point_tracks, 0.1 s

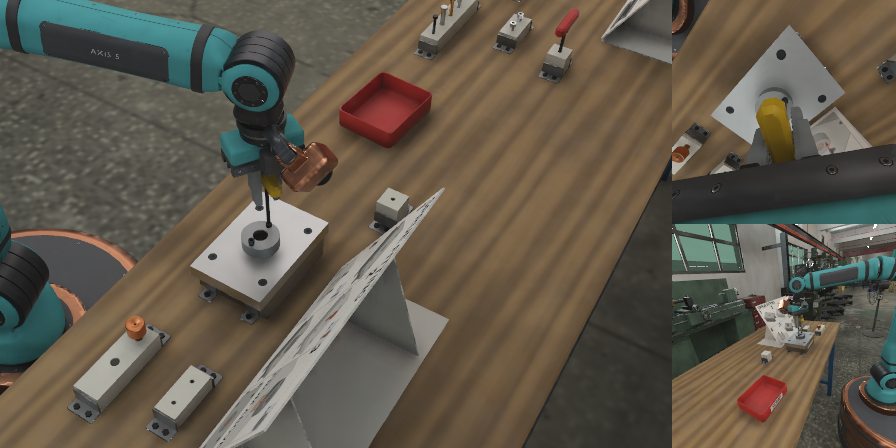R -105 -46 1259, -2 69 73, 89 -31 32, 17. Camera 1041, 2 -68 -73
0: (261.1, 131.1, 1.172)
1: (253.3, 196.2, 1.253)
2: (276.2, 188.6, 1.265)

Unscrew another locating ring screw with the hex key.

0: (260.5, 133.2, 1.171)
1: (260.5, 198.0, 1.253)
2: (268.1, 189.5, 1.265)
